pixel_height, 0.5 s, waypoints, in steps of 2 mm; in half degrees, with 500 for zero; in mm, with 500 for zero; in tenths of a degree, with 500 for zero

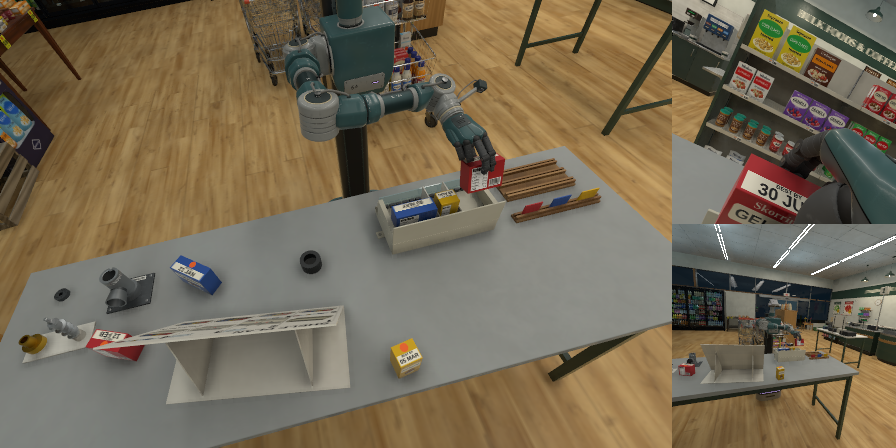R 300 573 611, 31 82 -48, 12 -53 -84, 41, tips 15 19 124, 23 74 125, 6 74 125, -10 43 56, -22 42 51. Base. Camera 1603, -9 78 62, 99 11 0

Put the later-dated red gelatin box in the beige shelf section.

R475180491506499503485t501518496i499491499m500490497r500500500l500500500 B500500500
